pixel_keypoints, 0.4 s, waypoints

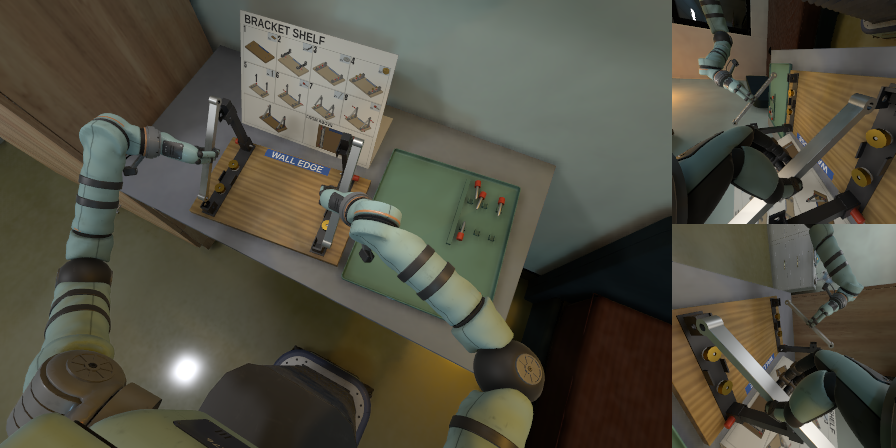R 12 -60 737, 23 -25 94, -94 -31 15, 15, tips 14 26 104, 18 53 105, 3 53 105. L -305 -171 804, 30 -27 91, -92 -35 20, 15, tips 13 -25 104, 18 -53 105, 4 -53 105. Base. Camera 833, -5 -38 -92

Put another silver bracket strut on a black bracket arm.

R474480546495456535487453531t501513496i500491497m500496498 L336407528369395520376399524t501487496i499508497m500505498 B500500500
